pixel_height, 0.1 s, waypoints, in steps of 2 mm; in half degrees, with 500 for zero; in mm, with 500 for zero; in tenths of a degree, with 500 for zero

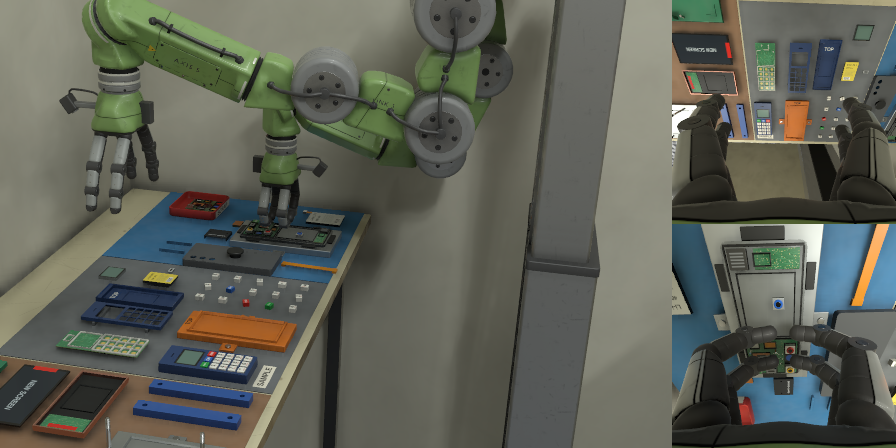R -82 712 1802, -1 100 0, -20 0 -98, 12, tips 18 -14 131, 18 14 131, -18 14 131, -18 -14 131. L -297 506 1408, 0 100 0, 20 0 98, 126, tips 18 74 147, 18 -74 147, -18 -74 147, -18 74 147. Base. Camera 1616, 1 37 93, 100 -4 0

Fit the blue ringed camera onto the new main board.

R289232443500500500500t500500500i500500500m500500500r500500500 L123186555500500500500 B500499500
